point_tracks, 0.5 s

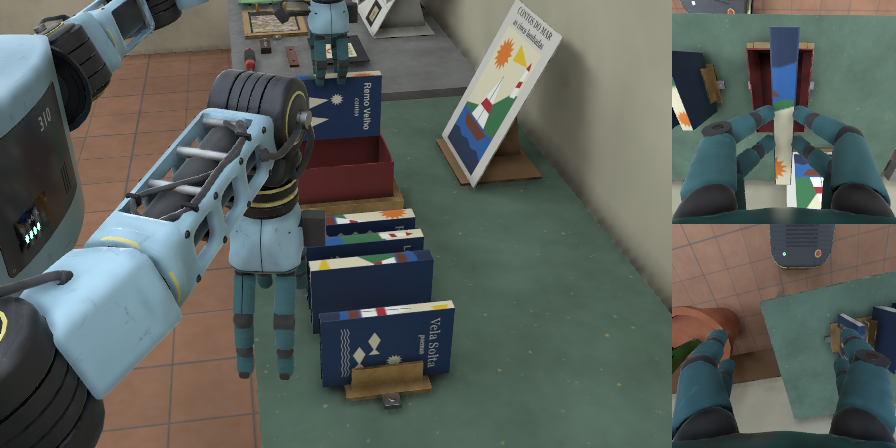R -61 93 743, 1 84 55, 6 -54 84, 112, tips 19 -66 131, 19 66 131, -19 66 131, -19 -66 131. L -12 -259 1308, 1 84 55, -14 -54 83, 15, tips 19 15 129, 19 -16 130, -19 -16 130, -19 15 129. Base. Camera 764, -2 -84 -55
0: (265.6, 214.2, 0.677)
1: (264.0, 363.3, 0.688)
2: (281.4, 276.4, 0.798)
3: (0.019, -0.066, 0.131)
4: (0.019, 0.066, 0.131)
5: (-0.019, 0.066, 0.131)
6: (-0.019, -0.066, 0.131)
10: (327.0, 5.6, 1.242)
11: (327.0, 70.5, 1.322)
12: (329.8, 78.0, 1.293)
13: (0.019, 0.015, 0.129)
14: (0.019, -0.016, 0.130)
15: (-0.019, -0.016, 0.130)
16: (-0.019, 0.015, 0.129)
base: (0.000, 0.000, 0.000)

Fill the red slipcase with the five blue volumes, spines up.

0: (265.3, 214.4, 0.677)
1: (263.6, 363.5, 0.687)
2: (281.0, 276.5, 0.797)
10: (327.8, 5.7, 1.265)
11: (328.9, 71.3, 1.338)
12: (330.5, 75.4, 1.321)
13: (0.019, -0.008, 0.117)
14: (0.019, 0.023, 0.102)
15: (-0.019, 0.023, 0.102)
16: (-0.019, -0.022, 0.103)
